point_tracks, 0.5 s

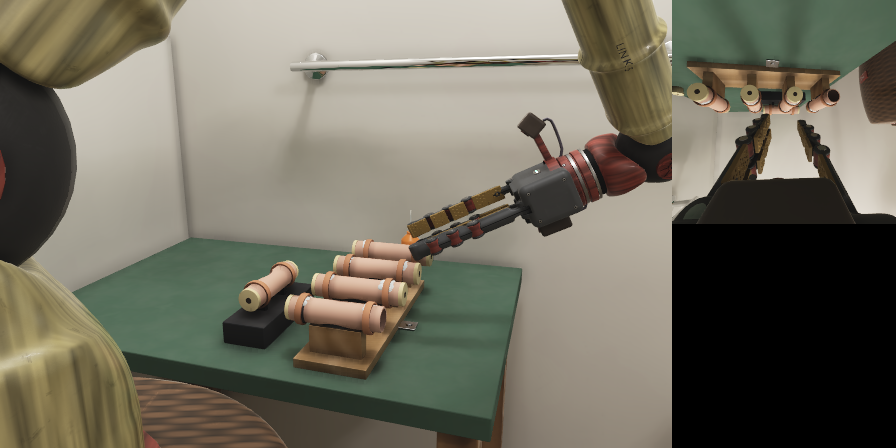R 115 20 723, -88 39 28, -18 26 -95, 44. Camera 336, -2 -97 -26
0: (519.7, 201.1, 0.689)
1: (427.7, 232.2, 0.753)
2: (426.3, 247.1, 0.692)

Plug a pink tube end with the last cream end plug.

0: (452.1, 142.7, 0.791)
1: (393.6, 206.1, 0.841)
2: (402.4, 217.2, 0.779)
